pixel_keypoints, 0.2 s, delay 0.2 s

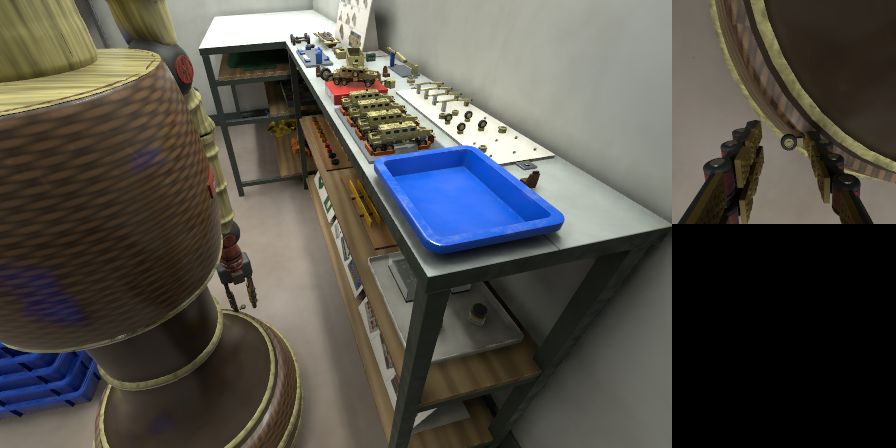R -292 249 1039, 2 81 59, -87 31 -39, 41. Base. Camera 1052, -4 -78 -62

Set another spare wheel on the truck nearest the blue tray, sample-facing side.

R400575500413612495402618505 B500500500
